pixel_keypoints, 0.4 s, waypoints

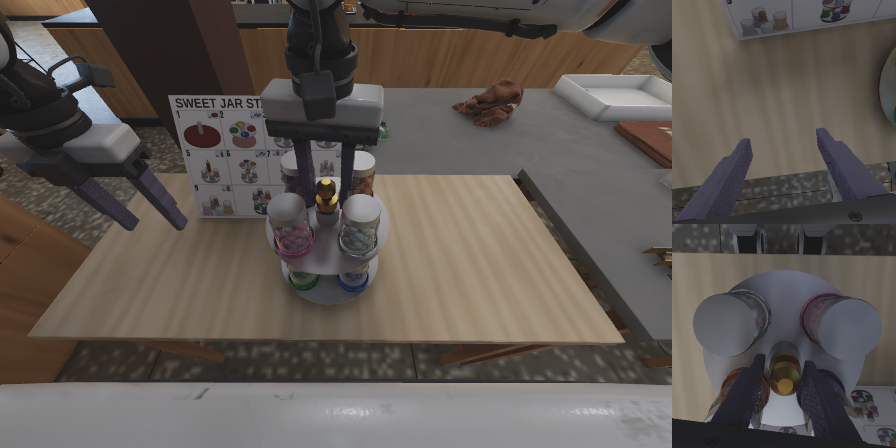R -14 -44 370, 0 60 80, -99 -12 8, 44. L -315 -5 388, 0 61 79, 100 0 0, 76. Base. Head 0 53. Camera 495, 0 -60 -80

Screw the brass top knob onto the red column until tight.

R487359501498456515484462486 L259410499346494500291495500 B499500500 E497498
